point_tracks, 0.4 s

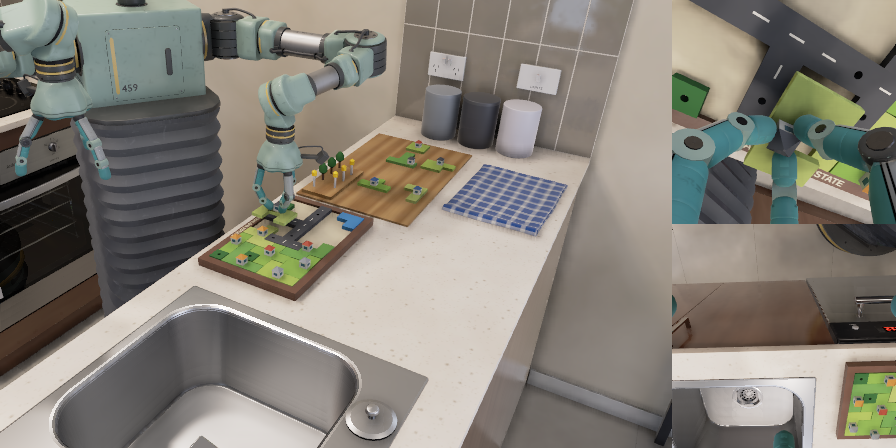R -467 -112 1084, -5 87 50, 87 -21 45, 142, tips 0 -82 147, 71 41 147, -71 41 147. L -125 -44 1336, -7 88 48, 51 44 -74, 16, tips 0 16 146, 13 -7 146, -15 -8 146. Base. Camera 694, 5 -87 -49
0: (59.1, 93.7, 1.025)
1: (20.6, 167.3, 1.048)
2: (118.0, 152.3, 1.121)
3: (0.000, -0.082, 0.147)
4: (0.071, 0.041, 0.147)
5: (-0.071, 0.041, 0.147)
10: (278.9, 151.5, 1.279)
11: (281.4, 206.3, 1.323)
12: (274.1, 199.5, 1.349)
13: (0.000, 0.016, 0.146)
14: (0.013, -0.007, 0.146)
15: (-0.015, -0.008, 0.146)
base: (0.000, 0.000, 0.000)

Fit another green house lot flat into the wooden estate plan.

0: (59.3, 93.7, 1.025)
1: (20.7, 167.3, 1.048)
2: (118.1, 152.4, 1.121)
10: (276.6, 160.6, 1.281)
11: (277.4, 213.5, 1.330)
12: (273.1, 209.7, 1.344)
13: (0.000, 0.013, 0.145)
14: (0.011, -0.006, 0.145)
15: (-0.012, -0.005, 0.144)
